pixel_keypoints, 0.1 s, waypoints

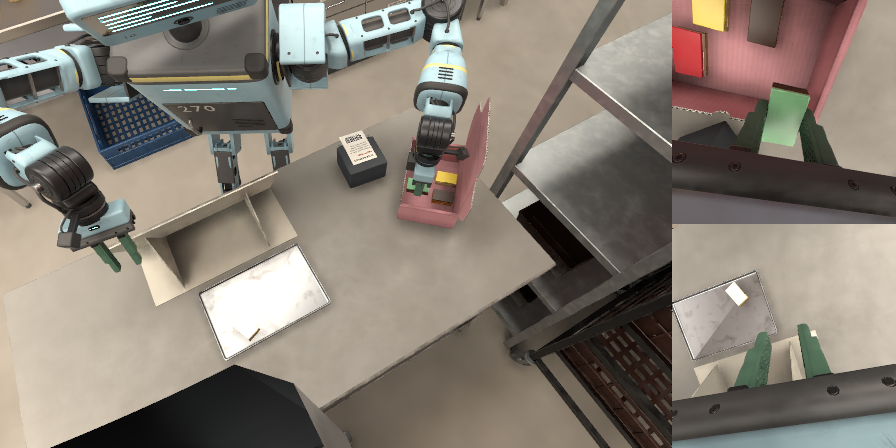R -415 73 777, 17 75 64, -92 36 -17, 30. L 226 -105 1069, 2 48 88, -22 86 -47, 35. Base. Camera 1010, -2 -47 -88

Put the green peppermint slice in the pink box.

R256486501303548502278562502 L594399511585450512587430508 B500500500
